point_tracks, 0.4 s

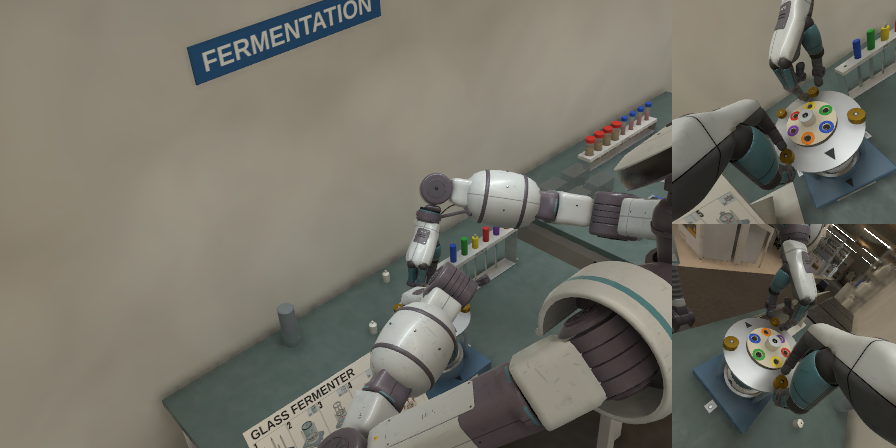R 232 160 1815, 10 83 55, -53 51 -68, 15, tips 21 33 153, 23 83 155, 9 54 93. L 209 259 1680, 10 82 56, 61 40 -69, 16, tips 21 -32 153, 23 -83 155, 9 -54 93. Base. Camera 1378, -12 -82 -55
0: (423.0, 247.0, 1.749)
1: (427.7, 280.9, 1.827)
2: (421.6, 288.7, 1.803)
3: (0.021, 0.033, 0.153)
4: (0.023, 0.083, 0.155)
5: (0.009, 0.054, 0.093)
10: (421.1, 292.9, 1.612)
11: (427.8, 335.1, 1.667)
12: (417.3, 327.5, 1.692)
13: (0.021, -0.032, 0.153)
14: (0.023, -0.083, 0.155)
15: (0.009, -0.054, 0.093)
base: (0.000, 0.000, 0.000)

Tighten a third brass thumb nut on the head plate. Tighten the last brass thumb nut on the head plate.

0: (422.8, 248.0, 1.752)
1: (427.4, 282.8, 1.826)
2: (421.8, 288.7, 1.808)
3: (0.022, 0.041, 0.151)
4: (0.024, 0.075, 0.153)
5: (0.009, 0.054, 0.092)
10: (420.8, 292.5, 1.614)
11: (426.4, 334.3, 1.670)
12: (418.7, 327.6, 1.692)
13: (0.021, -0.037, 0.153)
14: (0.023, -0.080, 0.155)
